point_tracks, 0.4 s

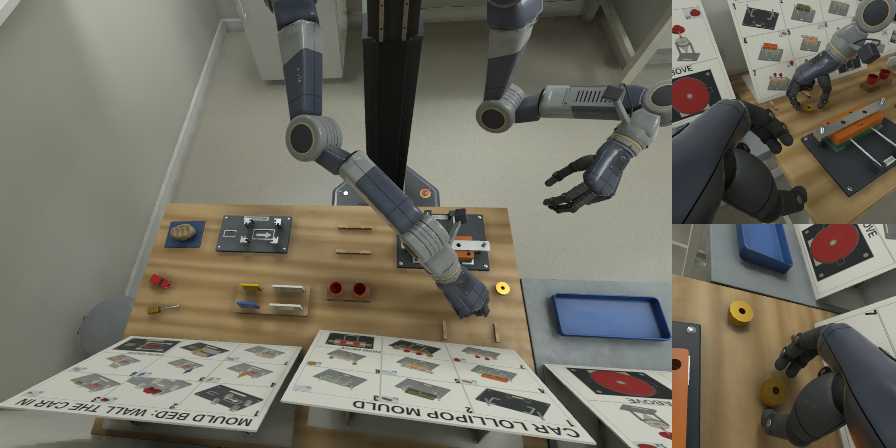R 281 166 790, 10 45 89, 79 50 -35, 43, tips 15 18 124, 23 76 125, 6 76 126, -10 40 66, -21 39 60. L 460 -67 749, -51 35 79, 29 -79 54, 44, tips 15 -17 124, 24 -76 125, 6 -76 125, -10 -40 66, -21 -39 60. Base. Camera 1647, -10 -46 -88
0: (473.3, 280.7, 0.684)
1: (447.4, 289.2, 0.801)
2: (473.1, 305.4, 0.779)
3: (0.015, 0.018, 0.124)
4: (0.023, 0.076, 0.125)
5: (0.006, 0.076, 0.126)
6: (-0.010, 0.040, 0.066)
7: (-0.021, 0.039, 0.060)
10: (614.9, 164.1, 0.655)
11: (550.5, 180.5, 0.767)
12: (551.7, 202.8, 0.732)
13: (0.015, -0.017, 0.124)
14: (0.024, -0.076, 0.125)
15: (0.006, -0.076, 0.125)
16: (-0.010, -0.040, 0.066)
17: (-0.021, -0.039, 0.060)
base: (0.000, 0.000, 0.000)

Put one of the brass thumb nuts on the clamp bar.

0: (472.3, 282.1, 0.693)
1: (446.7, 290.3, 0.810)
2: (472.3, 306.5, 0.788)
4: (0.023, 0.077, 0.125)
10: (614.9, 164.0, 0.655)
11: (550.5, 180.4, 0.767)
12: (551.8, 202.8, 0.732)
14: (0.024, -0.077, 0.125)
